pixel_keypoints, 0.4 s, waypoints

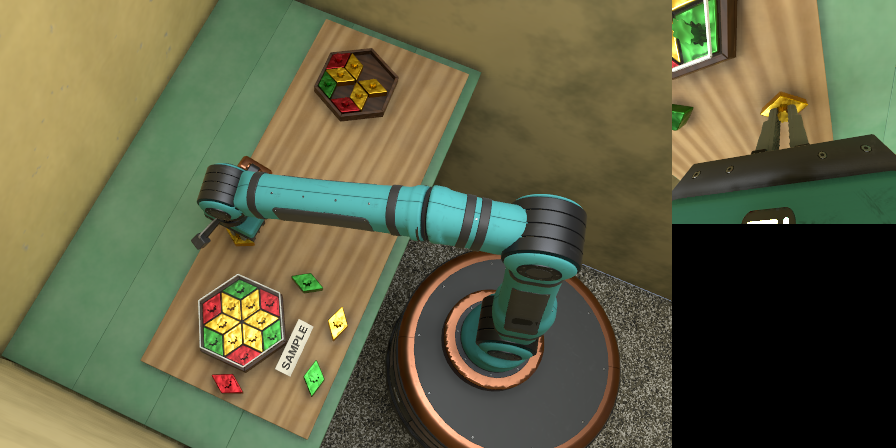R -200 17 1431, -1 33 94, -88 -45 15, 13. Camera 1403, 2 -34 -94

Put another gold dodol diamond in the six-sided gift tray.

R402444469415482472404474471
